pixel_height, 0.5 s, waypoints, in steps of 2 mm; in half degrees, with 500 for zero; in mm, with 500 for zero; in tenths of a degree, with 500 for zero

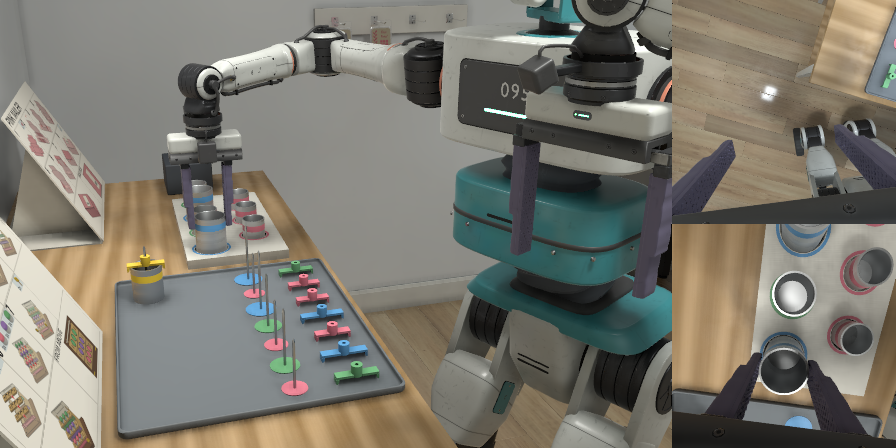R -240 477 1306, 0 100 0, 96 0 28, 57. L 242 295 682, 0 100 0, -65 0 76, 128. Base. Camera 1351, 0 35 94, 100 1 0

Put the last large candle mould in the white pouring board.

R209220436500500500517 L578260528 B500500500
